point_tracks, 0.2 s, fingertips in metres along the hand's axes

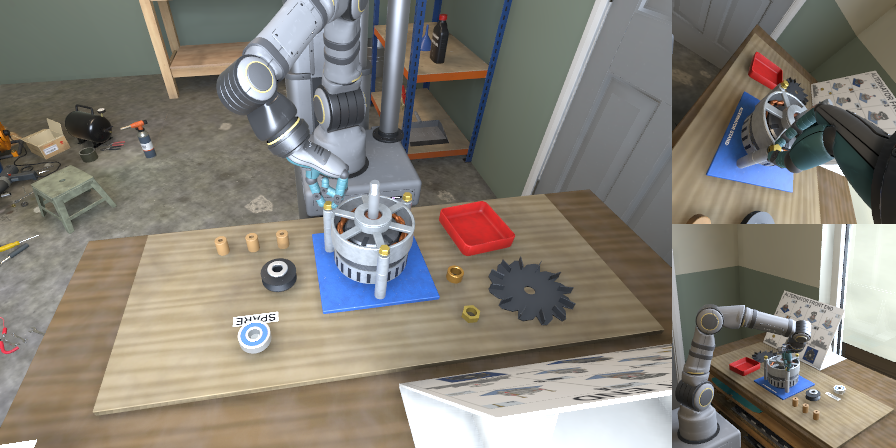R -13 -36 635, 0 74 67, 97 16 -17, 2, tips 14 29 104, 14 49 105, 6 37 53. Base. Camera 527, -1 -74 -67
0: (326.2, 135.3, 0.555)
1: (320.7, 200.2, 0.637)
2: (333.8, 202.2, 0.633)
3 thumb: (0.014, 0.029, 0.104)
4 index: (0.014, 0.049, 0.105)
5 middle: (0.006, 0.037, 0.053)
base: (0.000, 0.000, 0.000)

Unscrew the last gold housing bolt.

0: (325.2, 135.9, 0.554)
1: (321.4, 201.9, 0.634)
2: (333.5, 200.5, 0.637)
3 thumb: (0.014, 0.041, 0.101)
4 index: (0.015, 0.038, 0.101)
5 middle: (0.006, 0.038, 0.053)
base: (0.000, 0.000, -0.001)
